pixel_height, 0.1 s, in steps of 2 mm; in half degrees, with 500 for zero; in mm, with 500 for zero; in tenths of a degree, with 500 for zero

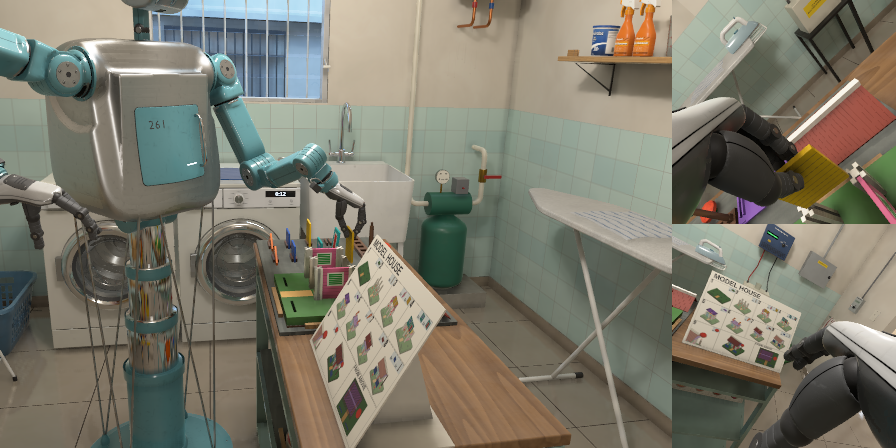R -467 320 985, 33 92 21, 94 -30 -18, 96, tips 15 -12 123, 21 106 124, 4 106 125. L 54 442 1480, 4 100 1, -98 4 -21, 1, tips 15 -38 124, 25 -54 126, 6 -54 125. Base. Camera 1450, 1 27 96, 100 -4 0

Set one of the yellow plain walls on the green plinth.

R065236565t500500500 L349234501500499500499t501490497i498505498m500506497 B500500500
